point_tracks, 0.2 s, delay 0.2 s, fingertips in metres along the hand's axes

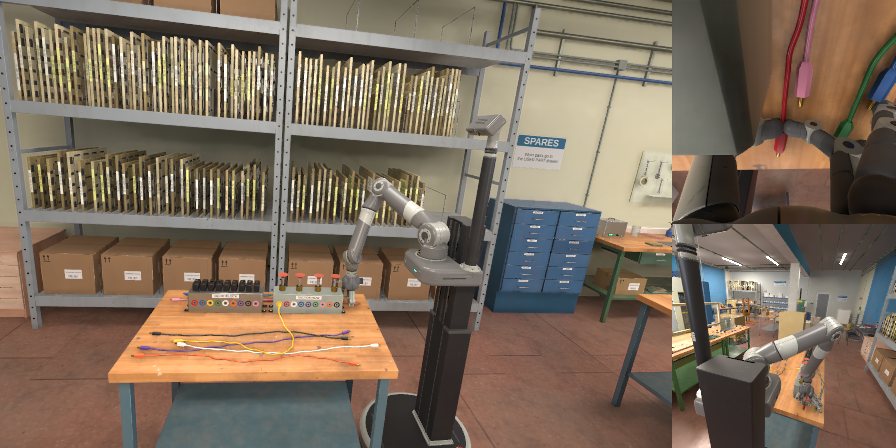R 78 439 2051, -3 95 30, -12 -30 95, 0, tips 0 -13 159, 30 116 164, 0 9 161, -30 114 165. Base. Camera 925, 8 -97 -24
0: (350.0, 282.8, 2.015)
1: (349.3, 303.4, 2.042)
2: (348.8, 301.6, 2.060)
3 thumb: (0.000, -0.013, 0.159)
4 index: (0.030, 0.116, 0.164)
5 middle: (0.000, 0.009, 0.161)
6 ring: (-0.030, 0.114, 0.165)
base: (0.000, 0.000, 0.000)

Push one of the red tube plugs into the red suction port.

0: (350.3, 280.2, 2.012)
1: (349.6, 300.9, 2.038)
2: (349.0, 299.1, 2.057)
3 thumb: (0.000, -0.002, 0.152)
4 index: (0.030, 0.104, 0.172)
5 middle: (0.000, -0.009, 0.150)
6 ring: (-0.030, 0.101, 0.173)
